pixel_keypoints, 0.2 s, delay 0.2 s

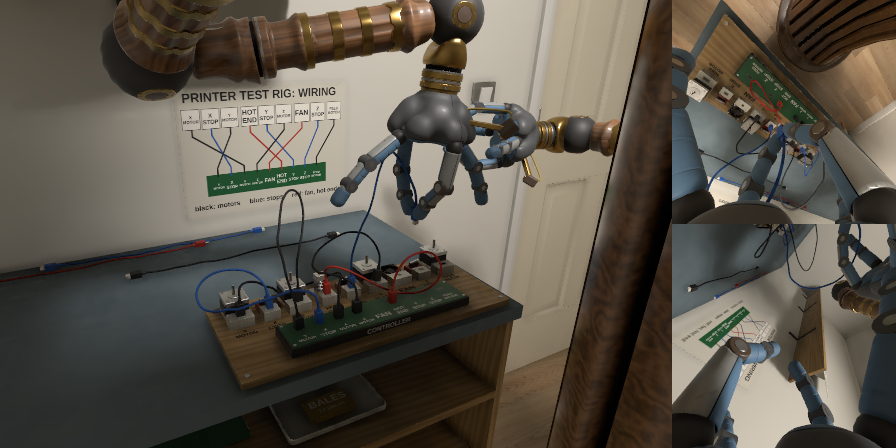R 242 -179 990, -99 5 -14, 1 -93 -37, 24, tips 0 -22 179, 146 0 157, 0 22 179, -144 0 159. L 127 -26 760, -14 94 32, 46 34 -82, 5, tips 0 11 178, 139 0 161, 0 -13 178, -142 0 159. Base. Camera 451, 1 -93 -37

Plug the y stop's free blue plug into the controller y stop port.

R668368501614387502616352500t500500499i500500500m500500499r498500498 L611442530594552522586544517t500469475i501500499m500543461r500500500 B500500500
